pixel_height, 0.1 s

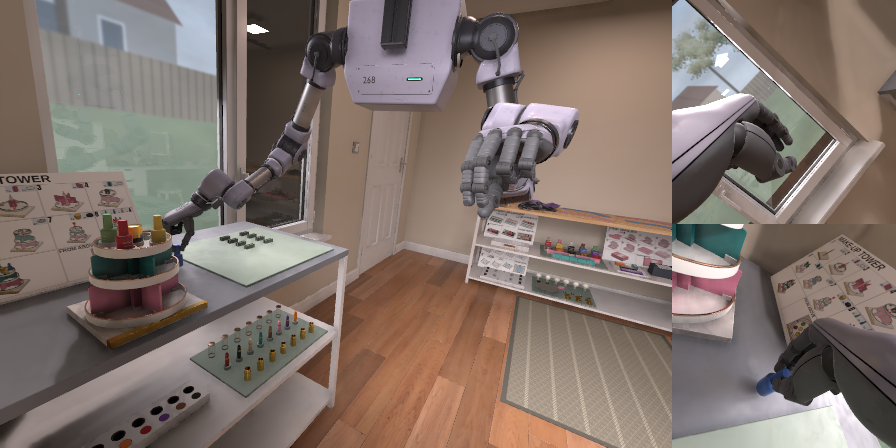R -444 321 869, -7 100 -3, -89 -7 -45, 6, tips 15 35 124, 21 56 125, 5 56 125, -11 40 60, -27 38 55. L 187 55 388, -33 82 -47, 69 54 48, 15, tips 15 -32 124, 22 -62 125, 5 -62 125, -11 -40 66, -27 -38 60. Base. Camera 390, 2 24 97, 100 -8 0

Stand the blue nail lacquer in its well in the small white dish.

R176240089500500500494t504528487i499484493m500485492r500501497l500500498 L479202335500500500501t500500499i500500500m500500500r500500500l500500500
